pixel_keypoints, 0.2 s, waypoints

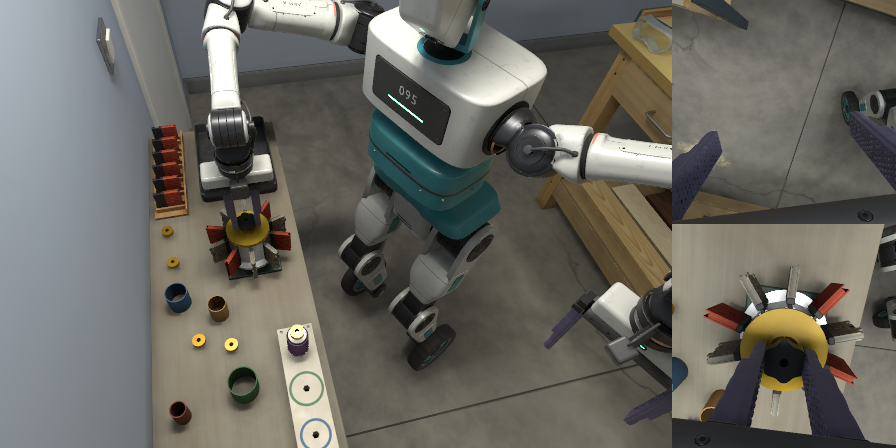R -189 -7 1022, -3 60 80, 97 -16 16, 36. L 374 221 706, -4 60 80, -62 -64 45, 128. Base. Camera 1812, 4 -60 -80

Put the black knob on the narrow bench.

R403436498401501494419484503 L797676500 B500500500
